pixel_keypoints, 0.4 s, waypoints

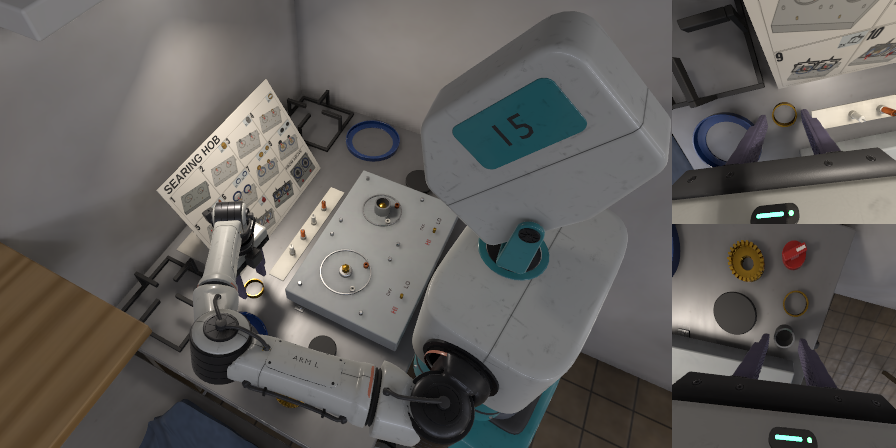R 322 -96 1264, 0 58 81, 92 31 -22, 52. L -201 138 1123, 1 58 81, 54 -69 49, 61. Base. Camera 1032, -1 -58 -81

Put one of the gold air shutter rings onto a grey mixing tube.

R626412525 L409554525 B500500500
